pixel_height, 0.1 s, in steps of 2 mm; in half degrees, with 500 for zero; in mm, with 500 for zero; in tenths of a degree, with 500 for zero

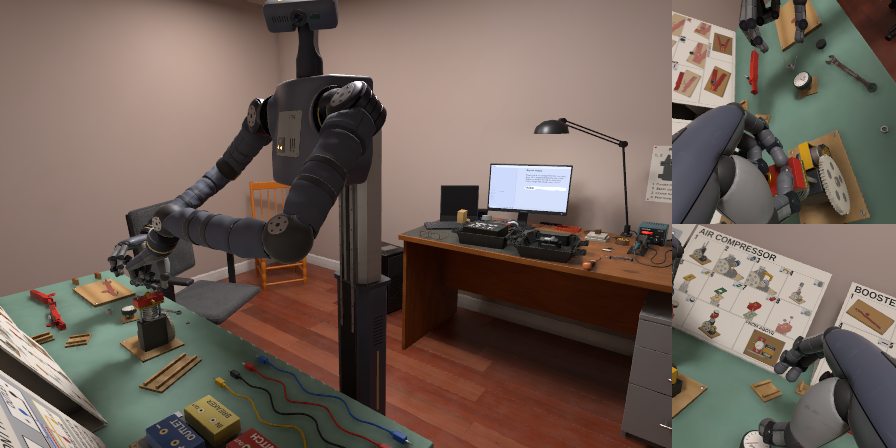R -594 400 1117, 5 81 -58, -52 -47 -71, 46, tips 15 16 124, 24 77 126, 7 77 126, -10 40 66, -21 39 60. L -449 394 952, 0 100 -1, 86 -1 -52, 0, tips 17 -34 106, 19 -55 108, 7 -43 67, -9 -40 60, -21 -40 55. Base. Camera 1383, 0 23 97, 100 2 0

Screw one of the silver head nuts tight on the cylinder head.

R129272491500500500501t500500500i500500500m500501500r500500500l500500500 L156292494501547500500t501493497i501507497m500500497r499499497l500499498 B500500500
